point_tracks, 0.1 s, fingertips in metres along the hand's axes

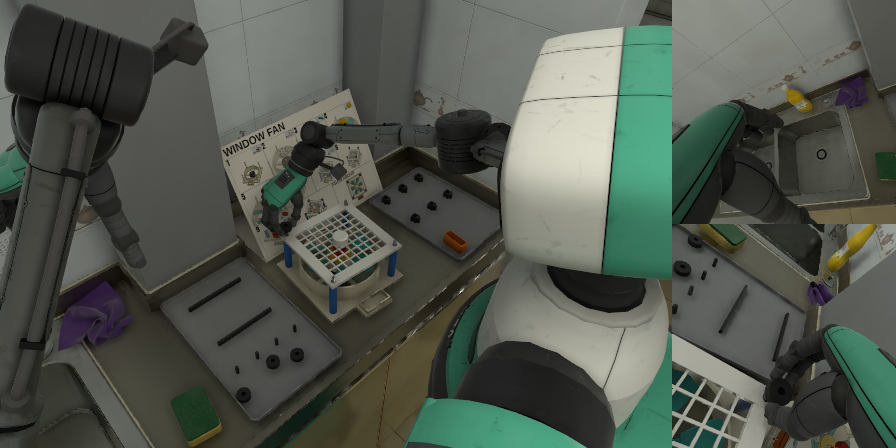R -115 4 1160, -1 74 68, -81 39 -44, 21, tips 15 27 124, 24 62 125, 6 63 125, -10 43 56, -22 42 51. L -230 8 474, 0 73 69, 87 34 -35, 96, tips 15 12 123, 21 -106 124, 4 -106 125, -13 -107 122, -28 -104 102. Base. Camera 1719, 1 -73 -69
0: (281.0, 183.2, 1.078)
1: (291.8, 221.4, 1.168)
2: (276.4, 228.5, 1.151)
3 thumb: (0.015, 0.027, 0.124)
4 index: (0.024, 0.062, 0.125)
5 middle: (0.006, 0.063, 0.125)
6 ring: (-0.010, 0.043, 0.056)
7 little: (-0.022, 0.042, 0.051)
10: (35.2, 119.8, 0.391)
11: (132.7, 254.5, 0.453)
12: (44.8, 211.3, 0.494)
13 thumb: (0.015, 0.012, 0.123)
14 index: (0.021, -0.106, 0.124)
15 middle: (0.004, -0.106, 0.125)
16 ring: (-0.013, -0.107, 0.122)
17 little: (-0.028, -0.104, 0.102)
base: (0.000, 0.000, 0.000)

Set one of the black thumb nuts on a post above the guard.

0: (281.0, 185.1, 1.081)
1: (289.0, 224.3, 1.168)
2: (279.3, 228.8, 1.157)
3 thumb: (0.016, 0.034, 0.123)
4 index: (0.024, 0.058, 0.124)
5 middle: (0.006, 0.060, 0.124)
7 little: (-0.021, 0.041, 0.051)
10: (35.0, 119.9, 0.391)
11: (132.5, 254.6, 0.453)
12: (44.6, 211.4, 0.494)
